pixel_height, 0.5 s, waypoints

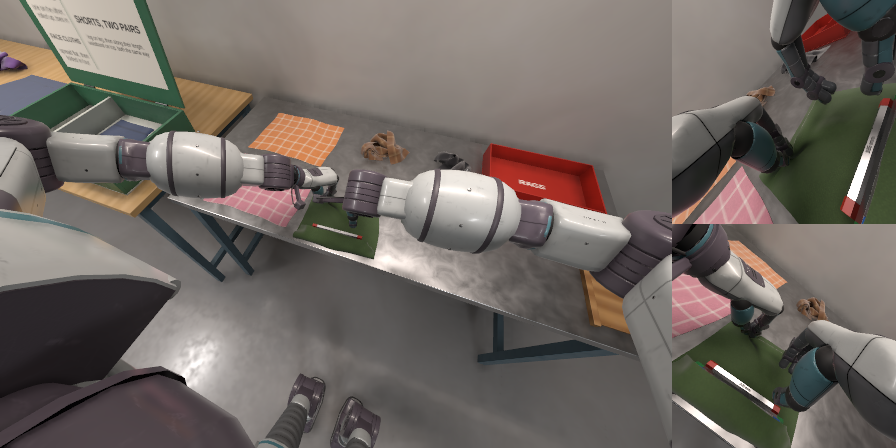R 56 596 412, -1 100 -5, 19 5 98, 36, tips 21 30 153, 30 87 155, 6 86 155. L -28 644 520, 11 99 13, -78 17 -60, 0, tips 17 -50 153, 29 -60 154, 5 -65 155. Base. Head 24 57. Camera 670, 0 84 54, 100 0 0

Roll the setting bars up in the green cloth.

R366207064507492499495t500503500i500497500m500498500 L327197026500477500500t509466485i499521490m502513493 B500500500 E500500
